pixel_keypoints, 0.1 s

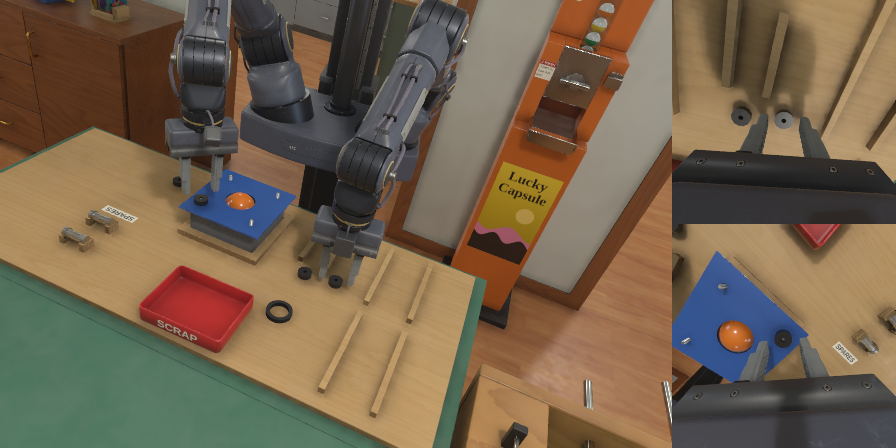R -240 -70 897, -18 79 59, -88 13 -45, 40. L 3 88 890, -18 78 59, 96 26 -5, 40. Base. Camera 634, 18 -79 -59

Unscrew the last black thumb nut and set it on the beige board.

R367350498382440497348443500 L517473481520563482486549482 B500500500
